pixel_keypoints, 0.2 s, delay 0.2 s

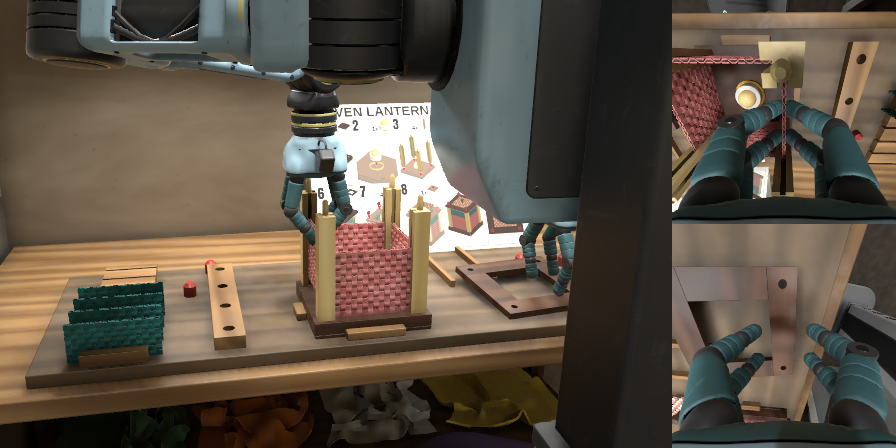R 316 75 969, -1 95 31, 33 29 -90, 46, tips 19 -31 131, 19 31 131, -19 31 131, -19 -31 131. L -27 9 926, 1 96 29, -98 7 -19, 0, tips 18 7 131, 19 -7 131, -19 -7 131, -19 7 130. Base. Camera 414, 0 -96 -28

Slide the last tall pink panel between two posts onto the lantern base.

R727456500t500499500i500500500m500500500r500500500 L478394503472523504487521504t500490495i500517491m500517491r500485492
